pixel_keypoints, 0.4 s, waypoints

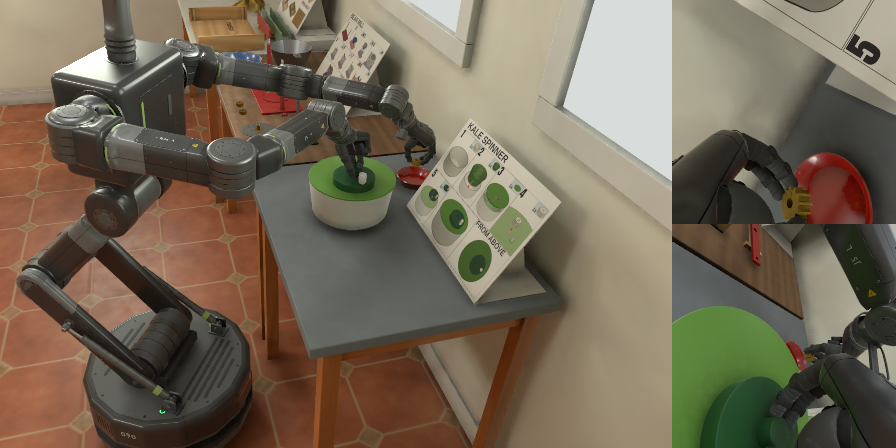R 50 -145 1515, 27 83 49, 33 -55 77, 20, tips 13 24 124, 23 59 125, 6 58 124, -10 43 56, -22 42 51. L 241 -195 1736, -11 62 77, -99 -6 -9, 22, tips 15 -27 124, 24 -65 125, 6 -64 125, -10 -42 57, -22 -42 52. Base. Camera 1709, 5 -82 -58

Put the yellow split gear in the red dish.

R507351498517418501520411494t503522494i499491497m500493497r500500500l500500500 L589358501575402501584403501t501492498i499506498m500503499r500500500l500500500 B500500500
